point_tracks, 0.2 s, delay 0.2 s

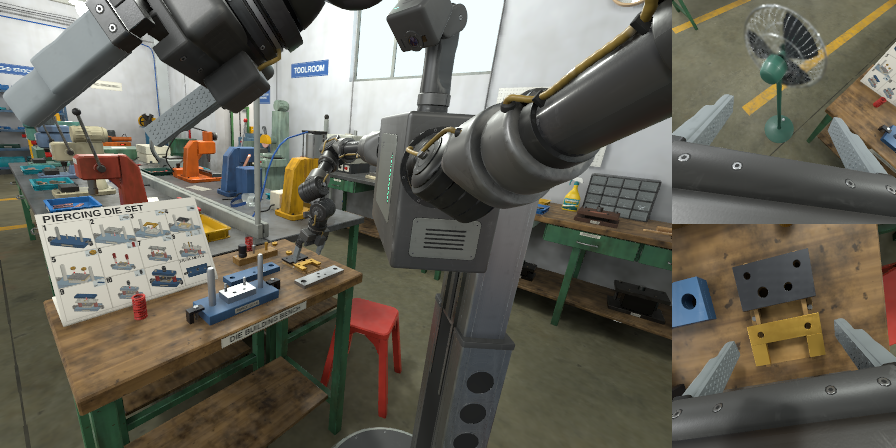R -110 119 1232, -30 82 49, 68 -18 71, 110. L -169 -79 243, -83 53 13, 7 -14 99, 110. Base. Camera 536, 6 -95 -29
0: (314.9, 228.8, 1.173)
1: (293.5, 258.2, 1.185)
2: (318.4, 249.9, 1.278)
10: (238.5, 21.0, 0.227)
11: (163.9, 130.9, 0.307)
12: (25.5, 97.4, 0.179)
base: (0.000, 0.000, 0.000)

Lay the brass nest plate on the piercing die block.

0: (314.0, 234.9, 1.183)
1: (292.4, 263.9, 1.196)
2: (317.4, 255.5, 1.288)
10: (238.3, 21.0, 0.227)
11: (163.7, 131.0, 0.307)
12: (25.1, 97.4, 0.179)
